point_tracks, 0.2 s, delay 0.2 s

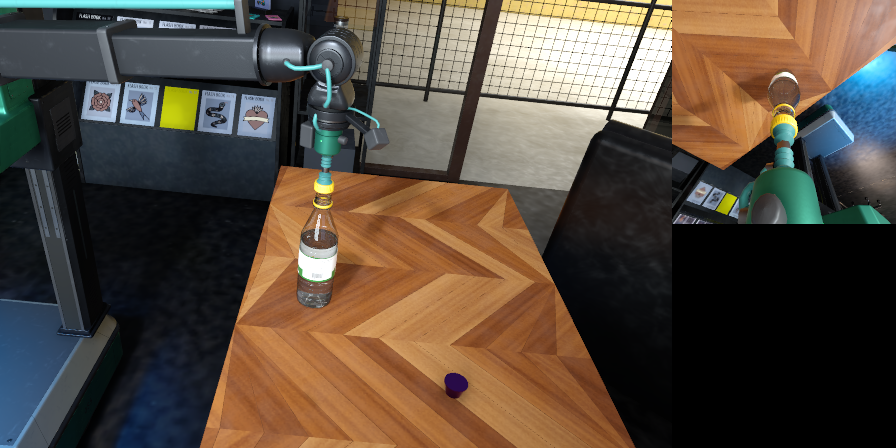R -18 -66 831, -9 84 53, -51 42 -75, 0. Camera 625, 9 -84 -53
0: (330.2, 107.3, 0.767)
1: (326.9, 178.6, 0.838)
2: (320.1, 183.3, 0.823)

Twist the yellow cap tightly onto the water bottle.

0: (329.6, 115.7, 0.773)
1: (326.4, 185.7, 0.845)
2: (319.6, 190.4, 0.830)
